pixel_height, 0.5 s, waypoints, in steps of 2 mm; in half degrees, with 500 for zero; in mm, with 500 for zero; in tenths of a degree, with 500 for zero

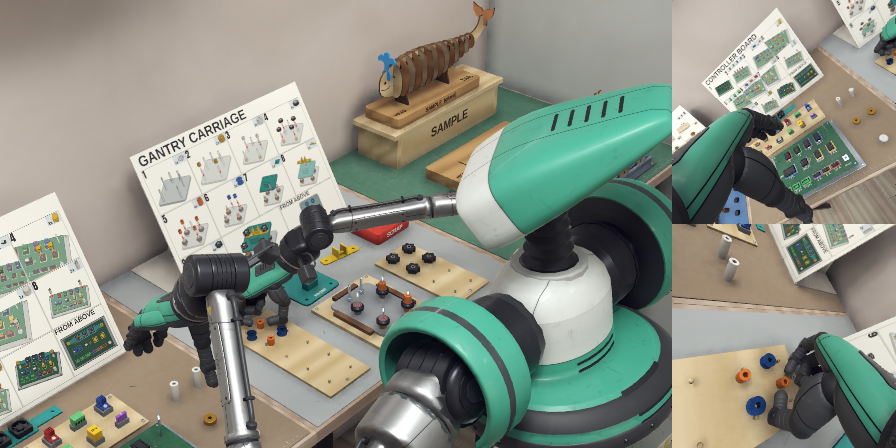R -148 1217 1589, 0 100 0, -100 0 -5, 12, tips 18 28 106, 18 66 108, 6 44 74, -10 40 66, -22 39 59. L -216 949 1169, 0 100 0, 73 0 -68, 96, tips 15 12 123, 21 -106 124, 4 -106 125, -13 -107 122, -28 -104 102. Base. Camera 2065, -1 53 85, 100 1 0

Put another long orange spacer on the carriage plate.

R260329420500500500493t500505501i500496500m500500500r500500499l500500499 L181358558 B500500500
